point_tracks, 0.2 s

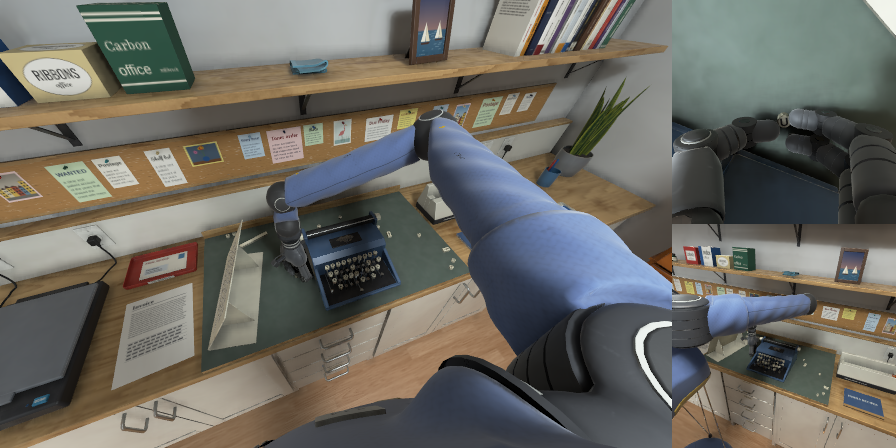R -145 190 900, 0 71 71, -68 -51 52, 7, tips 0 -16 158, 15 14 160, -15 13 159. Base. Head -20 45. Camera 802, 0 -70 -71
0: (292.9, 253.3, 0.816)
1: (299.1, 275.1, 0.893)
2: (294.8, 270.6, 0.907)
3: (0.000, -0.016, 0.158)
4: (0.015, 0.014, 0.160)
5: (-0.015, 0.013, 0.159)
base: (0.000, 0.000, 0.000)
head: (-0.348, 0.785)

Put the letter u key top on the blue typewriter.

0: (292.3, 251.6, 0.808)
1: (298.5, 273.5, 0.886)
2: (294.5, 269.4, 0.899)
3: (0.000, -0.015, 0.158)
4: (0.015, 0.012, 0.159)
head: (-0.347, 0.784)
